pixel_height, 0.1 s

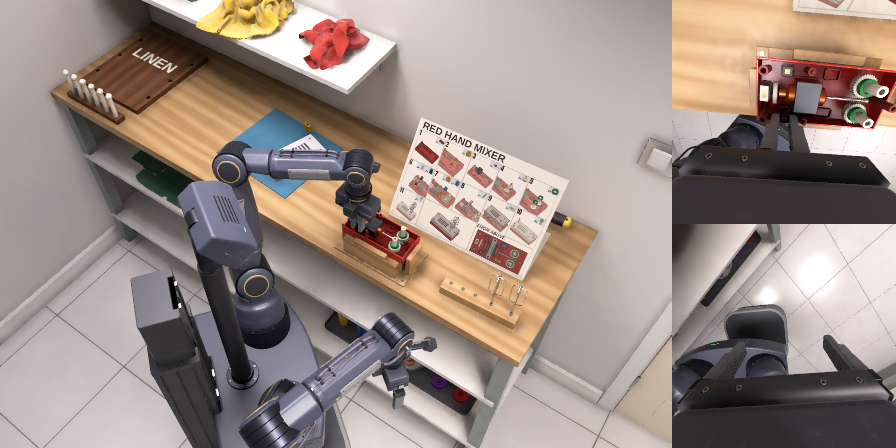R 89 1417 652, 0 100 0, 29 0 -96, 110. L 27 1366 1071, 0 100 0, 81 0 -58, 13. Base. Camera 1484, -2 79 62, 100 2 0

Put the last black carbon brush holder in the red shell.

R387380067 L357224115500500500495 B500500500
